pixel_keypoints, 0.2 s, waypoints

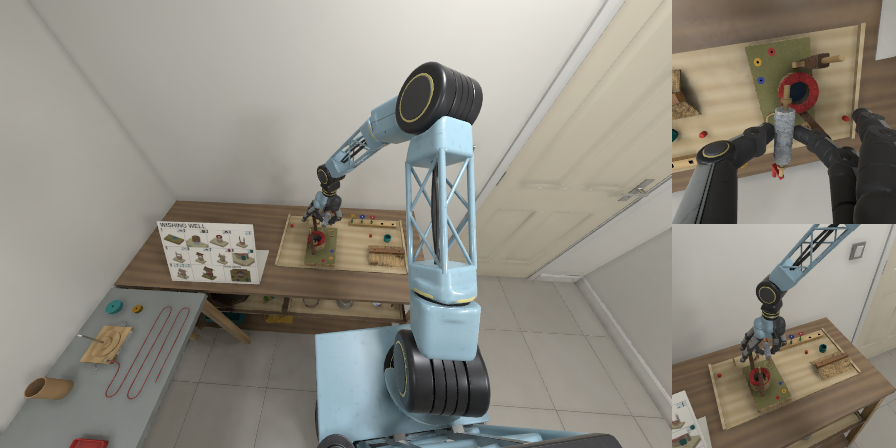R -47 -20 1051, -11 62 78, -96 -28 9, 20, tips 0 -23 176, 30 98 175, 0 20 178, -30 95 176. Camera 997, 0 -64 -76

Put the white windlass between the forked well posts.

R483480516484505515479504510t500511496i500499500m500482493r500501499
